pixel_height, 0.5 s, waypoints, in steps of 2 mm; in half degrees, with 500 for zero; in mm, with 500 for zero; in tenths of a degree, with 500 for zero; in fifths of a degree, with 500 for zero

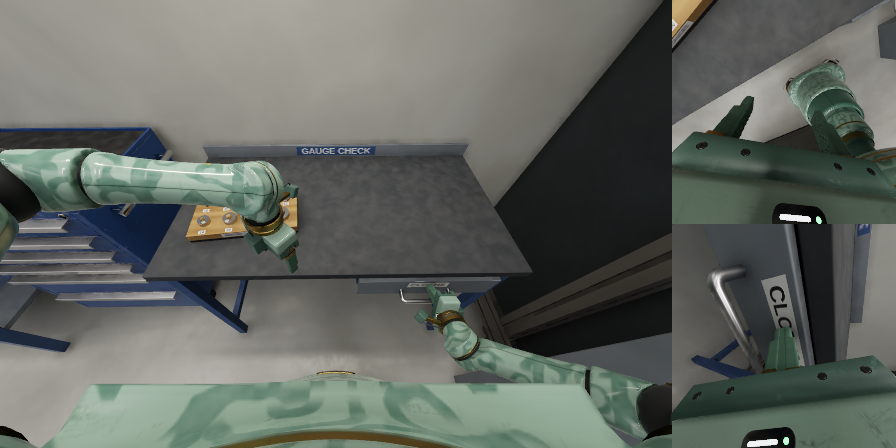R 303 691 278, -1 48 88, 1 -88 48, 0. L -129 447 258, 0 100 -1, 76 0 -65, 80. Base. Head 0 52. Camera 1454, 0 79 62, 100 0 0

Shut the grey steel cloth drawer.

R429285381501501500500 L278255503 B500500500
